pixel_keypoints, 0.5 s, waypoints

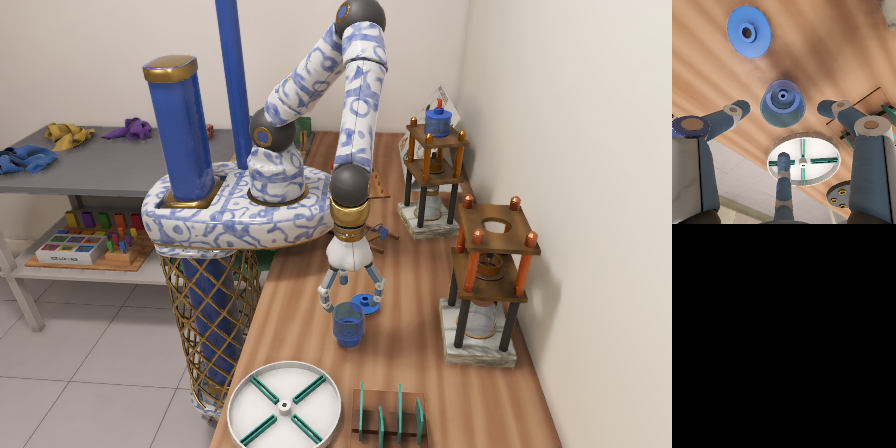R 26 146 953, 0 85 52, 18 51 -84, 85, tips 0 -51 147, 44 25 147, -44 25 147. Base. Camera 762, -1 -85 -53

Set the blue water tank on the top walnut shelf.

R509540506505589502514635508t500500500i501501500m500501500 B500500500
